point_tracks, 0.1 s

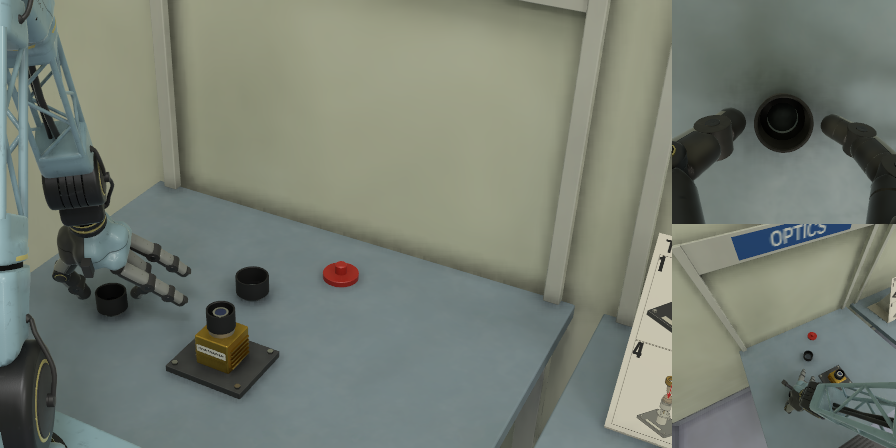R -384 111 1737, 2 63 78, 100 0 -2, 67, tips 0 -46 176, 30 124 157, 0 44 178, -30 125 157. Base. Camera 1063, 2 -85 -53
0: (94.5, 244.7, 1.644)
1: (83.2, 288.1, 1.738)
2: (134.0, 288.1, 1.736)
3: (0.000, -0.046, 0.176)
4: (0.030, 0.124, 0.157)
5: (0.000, 0.044, 0.178)
6: (-0.030, 0.125, 0.157)
base: (0.000, 0.000, 0.000)

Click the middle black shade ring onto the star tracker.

0: (95.2, 251.1, 1.650)
1: (86.0, 293.9, 1.745)
2: (132.6, 293.9, 1.743)
3: (0.000, -0.043, 0.176)
4: (0.030, 0.124, 0.158)
5: (0.000, 0.040, 0.178)
